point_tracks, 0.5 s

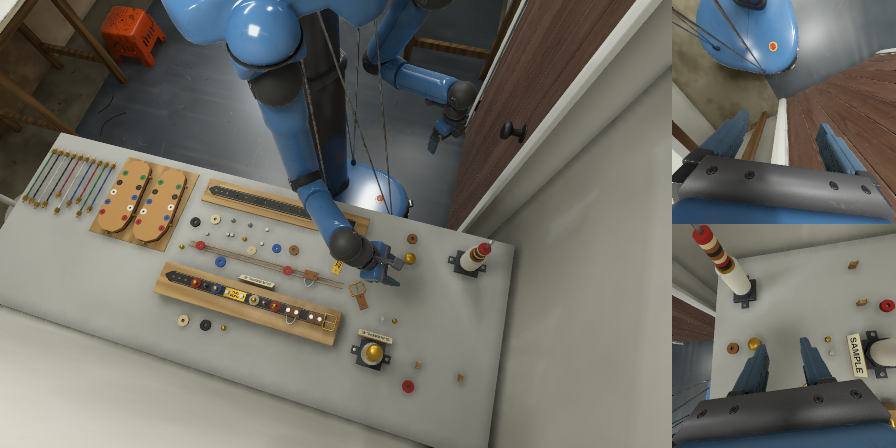R 157 131 1001, 61 38 70, -19 92 -33, 45. L 354 -273 1238, 4 35 94, 80 -57 18, 94. Base. Camera 1953, -4 -35 -94
0: (369.3, 258.2, 0.917)
1: (395.6, 260.6, 1.012)
2: (392.1, 284.0, 0.991)
10: (451.8, 117.5, 1.126)
11: (455.6, 130.8, 1.248)
12: (429.5, 149.1, 1.228)
base: (0.000, 0.000, 0.000)

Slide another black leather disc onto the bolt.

0: (323.4, 272.8, 0.936)
1: (353.9, 276.6, 1.028)
2: (347.3, 299.5, 1.007)
10: (451.8, 117.6, 1.126)
11: (455.7, 130.9, 1.248)
12: (429.6, 149.1, 1.228)
